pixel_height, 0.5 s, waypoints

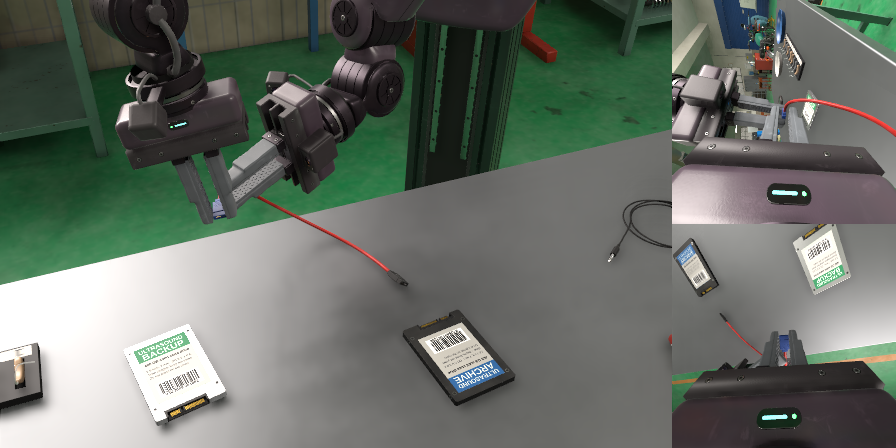R -120 439 561, 22 97 -6, -97 21 -13, 13. L -109 443 593, -70 23 -68, 19 97 14, 13. Camera 560, 0 64 77, 100 0 0

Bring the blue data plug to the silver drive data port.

R216205121500500500487 L223195115
